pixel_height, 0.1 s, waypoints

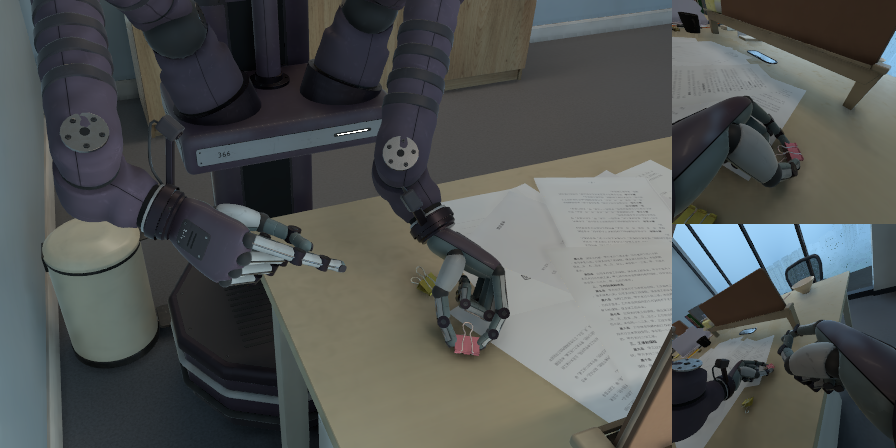R -43 468 630, 77 46 44, 49 0 -87, 0, tips 34 89 105, 29 118 140, 6 32 67, -9 29 61, -21 30 56. L 176 618 617, -10 71 -70, -99 0 13, 11, tips 16 -22 139, 14 -59 140, 7 -37 66, -9 -37 58, -23 -36 52. Camera 633, 0 57 82, 100 0 0

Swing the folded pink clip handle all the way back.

R299241165500500499500t501500500i499498500m500499500r500500500l500500500 L466338014504500499489t500501500i501499500m500500500r500500500l500500500
